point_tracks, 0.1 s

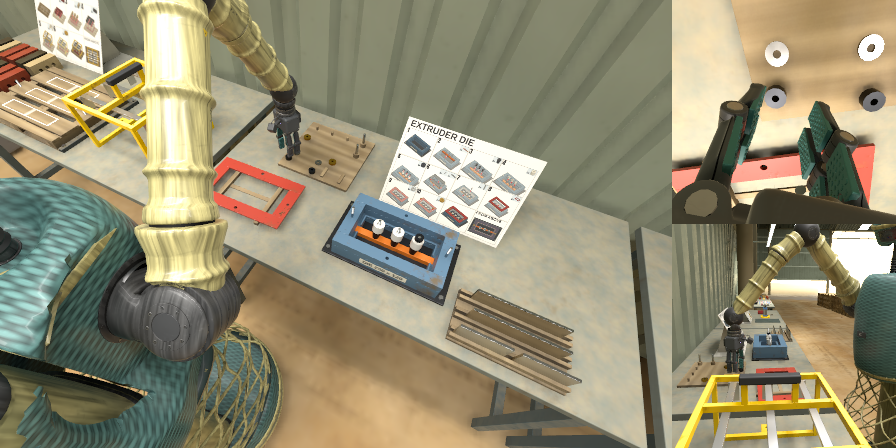R -172 -285 1138, -4 58 82, 63 65 -43, 44. Base. Camera 863, 5 -57 -82
0: (285.3, 117.6, 1.040)
1: (283.4, 140.8, 1.152)
2: (293.2, 150.3, 1.124)
base: (0.000, 0.000, 0.000)

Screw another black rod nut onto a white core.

0: (283.7, 116.7, 1.046)
1: (281.1, 139.8, 1.157)
2: (291.8, 149.0, 1.132)
